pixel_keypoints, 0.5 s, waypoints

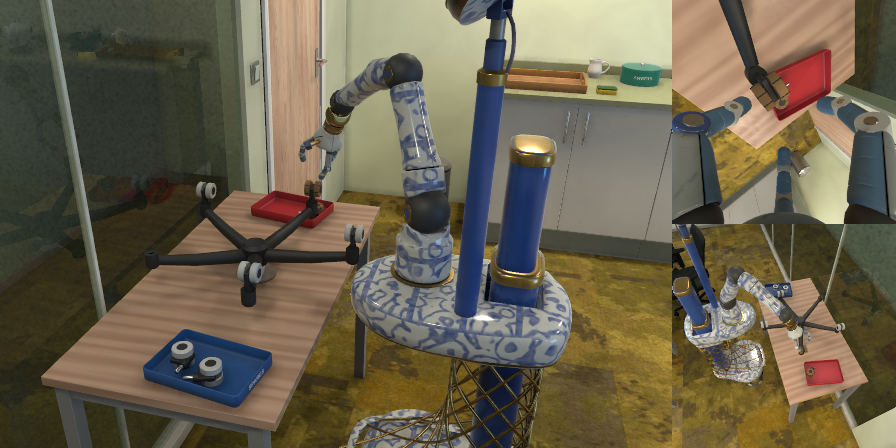R -55 -188 2024, -30 65 70, -23 -76 61, 83, tips 0 -49 146, 43 25 146, -43 25 147. Base. Camera 967, 1 -90 -44

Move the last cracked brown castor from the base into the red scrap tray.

R493391504486451502477414505t500500500i500500500m500500500 B500500500
